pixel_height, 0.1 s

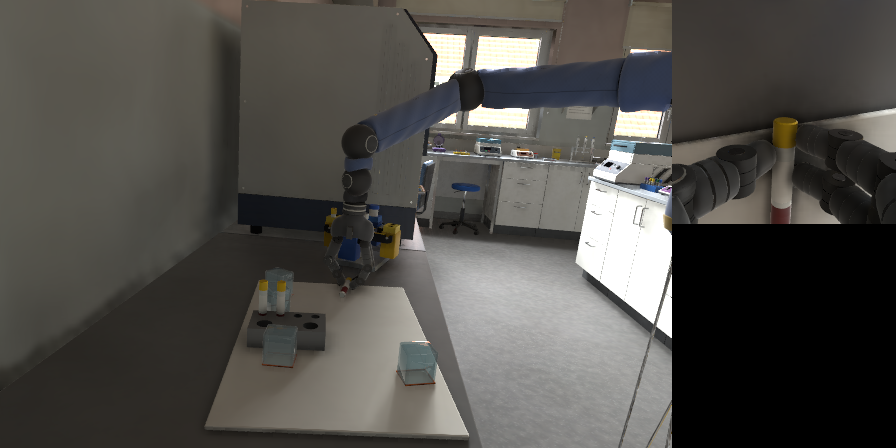R 61 433 1183, -1 100 0, 98 1 -20, 12, tips 0 -17 176, 15 17 178, -15 17 178. Base. Camera 463, 2 24 97, 100 -7 0

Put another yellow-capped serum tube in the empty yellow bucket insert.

R347277031500500500488t500504499i500497499m500497499 B500500500
